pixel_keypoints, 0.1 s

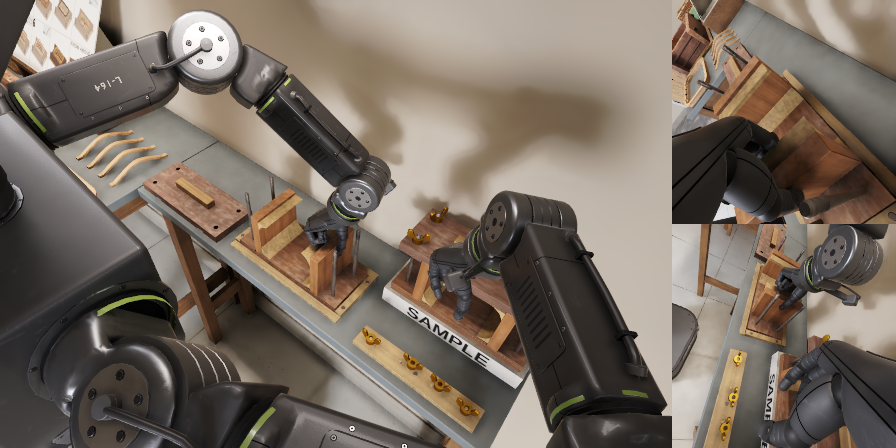R 156 108 612, 7 84 54, -38 -48 79, 21, tips 13 16 104, 13 63 105, 5 37 63, -8 34 56, -17 33 50. L -9 47 846, 8 82 56, 79 29 -54, 16, tips 12 -23 104, 20 -52 104, 5 -52 105, -8 -36 47, -18 -35 43. Base. Camera 761, 3 -67 -74

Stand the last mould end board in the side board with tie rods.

R617508500620630497601600503t500500500i500500500m501500500r500500500l499500500 L488454502498538506489532497t502478492i498509497m500512495r500500500l501501501 B500500500
